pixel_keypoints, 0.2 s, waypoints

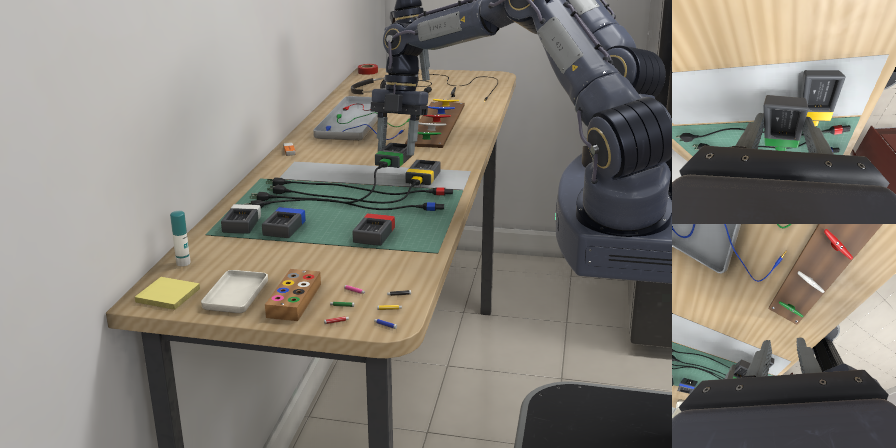R 185 -338 2068, 14 98 16, 92 -19 33, 36. L 126 -159 1897, -6 98 17, 90 13 -41, 54. Base. Camera 1484, -4 -92 -40

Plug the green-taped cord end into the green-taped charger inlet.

R572201499568282500590277500 L556301512567388514538384510 B500500500
